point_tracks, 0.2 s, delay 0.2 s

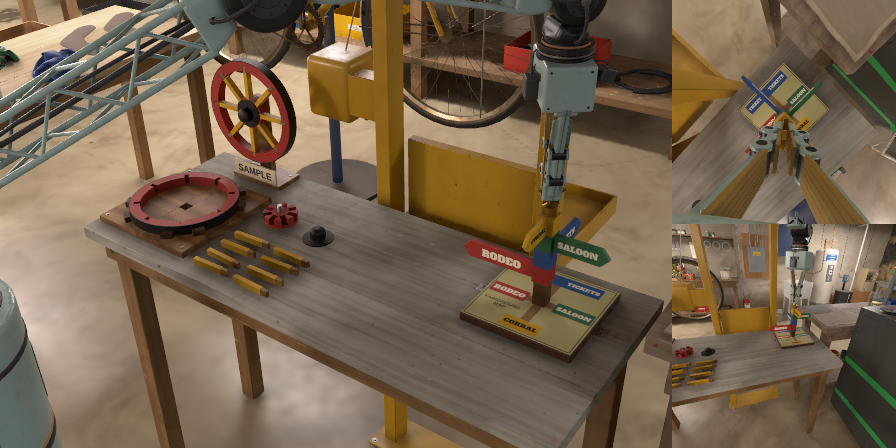R 376 -66 1417, 5 85 52, -4 52 -85, 7. Base. Camera 970, -5 -85 -52
0: (556.9, 122.1, 1.355)
1: (549.1, 181.6, 1.429)
2: (552.0, 189.1, 1.406)
base: (0.000, 0.000, 0.000)

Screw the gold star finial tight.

0: (556.9, 122.2, 1.355)
1: (552.2, 182.7, 1.425)
2: (548.9, 187.9, 1.410)
